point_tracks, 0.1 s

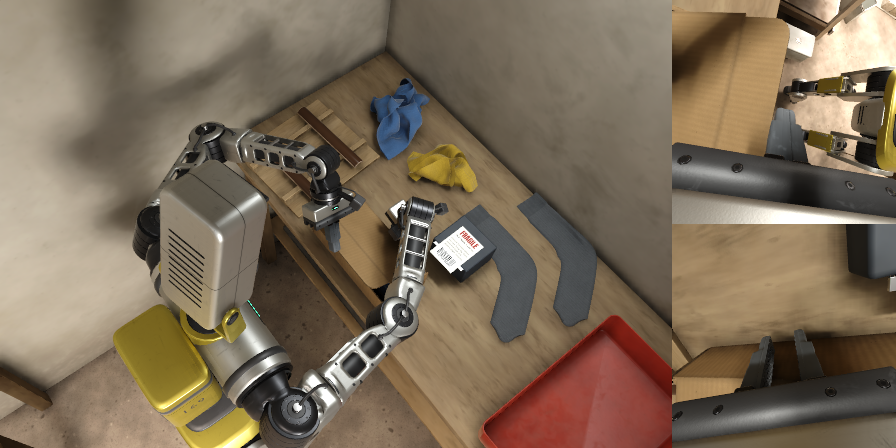R 161 25 1622, -13 25 96, 58 80 -13, 25. L -4 49 1430, 12 86 50, -77 40 -49, 0. Base. Camera 1493, 1 -47 -88
0: (408.6, 221.1, 1.507)
1: (392.2, 225.8, 1.625)
2: (402.6, 239.9, 1.619)
10: (326.5, 198.2, 1.369)
11: (330.0, 246.3, 1.425)
12: (336.8, 242.6, 1.435)
base: (0.000, 0.000, 0.000)

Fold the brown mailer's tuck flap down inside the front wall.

0: (408.8, 221.1, 1.507)
1: (392.4, 225.8, 1.625)
2: (402.7, 239.9, 1.619)
10: (326.4, 198.4, 1.369)
11: (329.7, 246.5, 1.424)
12: (336.6, 242.8, 1.434)
